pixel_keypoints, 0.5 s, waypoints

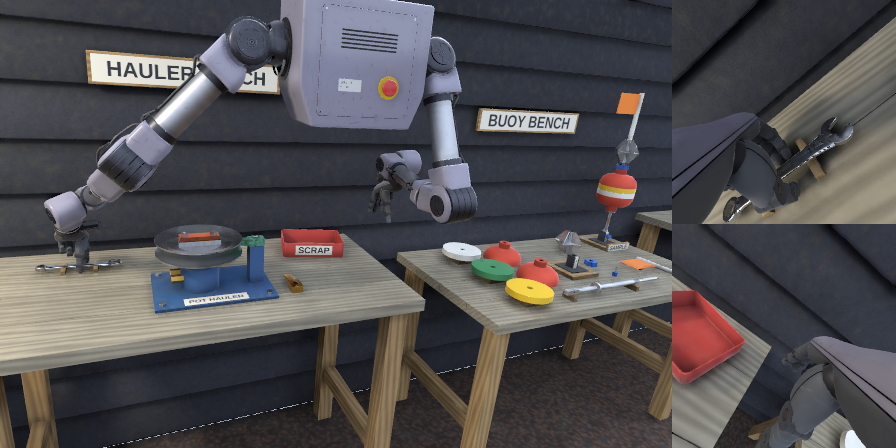R 149 -33 1555, -7 95 31, -36 -31 88, 96, tips 15 -12 123, 26 105 124, 5 106 125, -16 106 122, -40 102 103. L -715 116 1302, -10 95 31, 37 32 -87, 31, tips 15 -24 124, 23 -70 125, 5 -70 125, -11 -40 66, -27 -38 60. Base. Camera 580, 8 -95 -31

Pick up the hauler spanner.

R547432500 L244497498246563495248551501t500499500i500500499m500500500r500500500l500500500 B500500500
